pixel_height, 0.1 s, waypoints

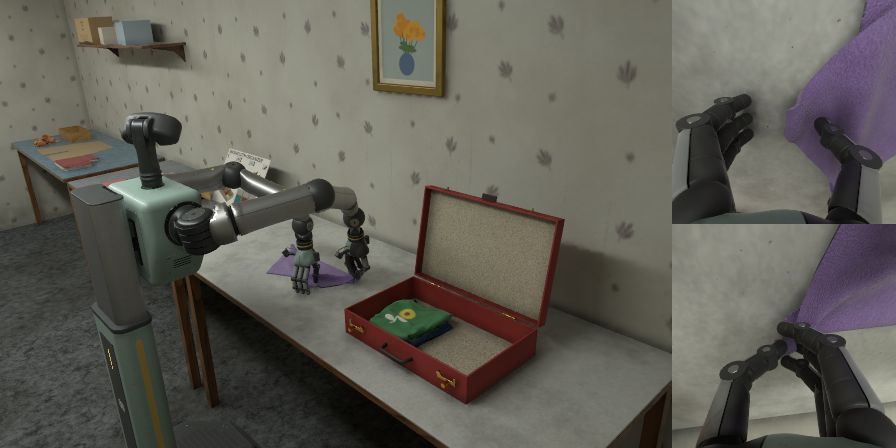R 34 903 1816, 5 99 16, -67 -9 74, 1, tips 0 -5 143, 23 2 145, 0 13 149, -23 2 145. L -152 930 1793, 3 100 -2, 49 1 87, 72, tips 0 45 145, 23 -44 146, 0 -44 147, -23 -45 146. Base. Camera 949, -2 36 93, 100 6 0

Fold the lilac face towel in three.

R359271046500500501499t500506497i500501500m500488495r500500500 L309284016499500501505t500504500i500500500m500500500r500500500 B500500500
